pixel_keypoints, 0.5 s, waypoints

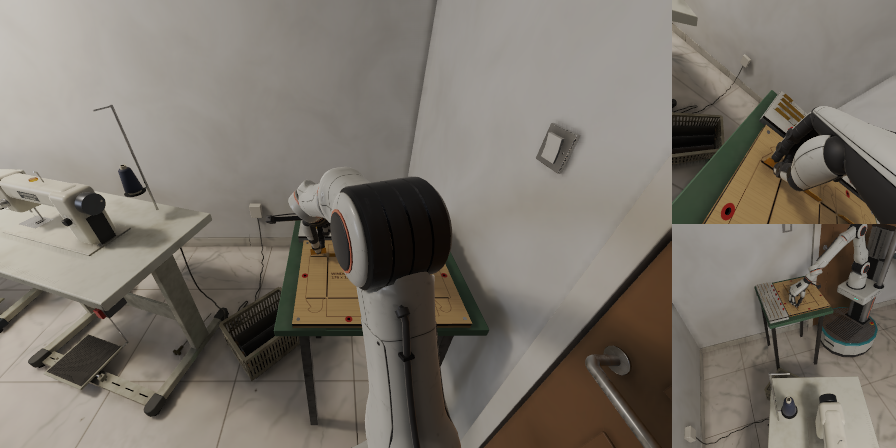R -60 76 935, 9 81 58, 0 -59 81, 0, tips 21 57 176, 34 75 178, 9 76 177, -14 60 80, -31 60 72. Base. Head -23 36. Camera 1473, 0 -81 -59

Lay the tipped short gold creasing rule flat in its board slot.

R476491501481536504481531504t502517493i498491496m499492496r500500500l501500500
